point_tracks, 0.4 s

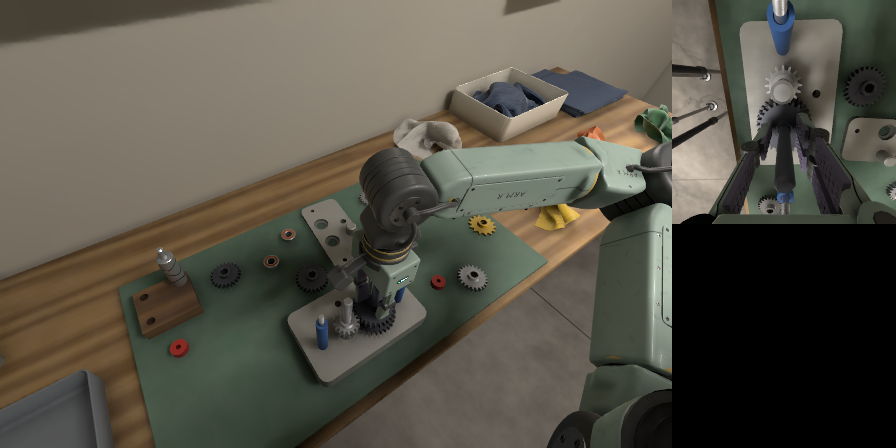R 64 125 541, -1 66 75, -52 -65 56, 31. Base. Camera 1421, 1 -66 -75
0: (382.4, 256.2, 0.451)
1: (383.1, 310.9, 0.527)
2: (365.2, 287.1, 0.555)
base: (0.000, 0.000, 0.000)

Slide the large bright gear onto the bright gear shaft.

0: (386.5, 235.3, 0.416)
1: (386.7, 297.0, 0.492)
2: (367.4, 272.4, 0.521)
